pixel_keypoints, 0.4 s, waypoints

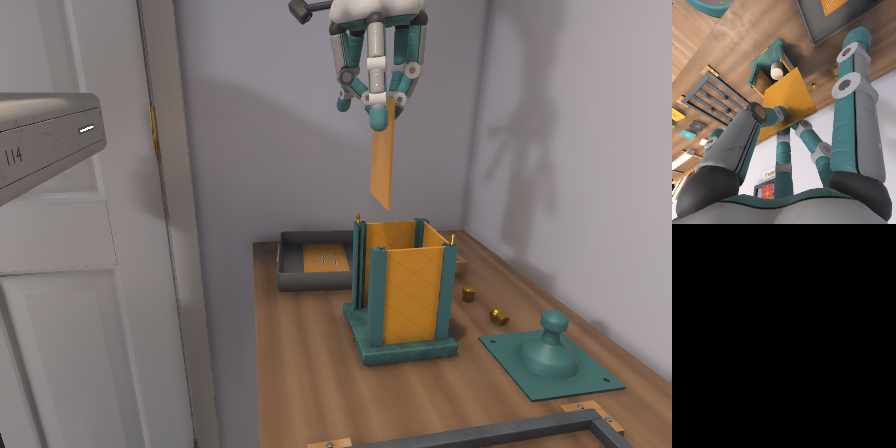R 56 -138 505, 10 93 36, 98 -15 12, 0, tips 0 -7 145, 95 -30 144, 6 6 148, -6 7 148, -90 -29 145. Base. Camera 342, 1 -94 -34

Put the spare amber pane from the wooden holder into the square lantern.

R525175455522352456544347458t500516489i505498497m487484487r513484487l500500500
